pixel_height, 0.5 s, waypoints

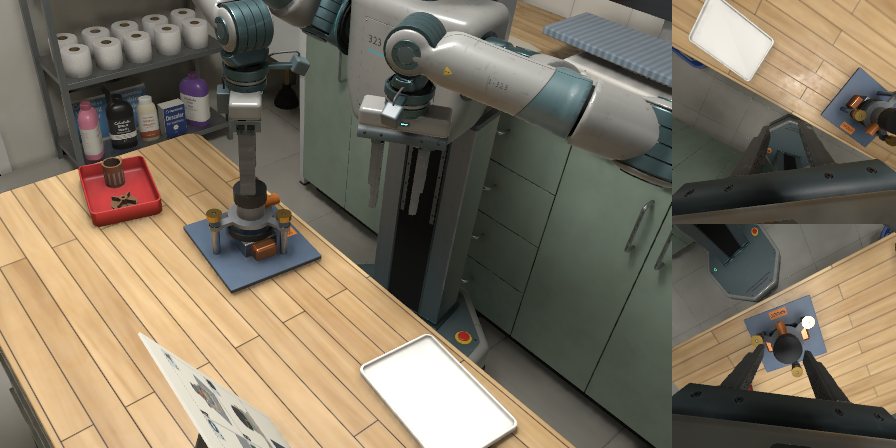R -116 624 925, -1 100 0, 9 0 -100, 72. L 123 599 829, -1 100 0, -98 -1 21, 52. Camera 777, 3 62 79, 100 -5 0

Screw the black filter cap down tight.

R224120187500500499500 L392200178500500500500
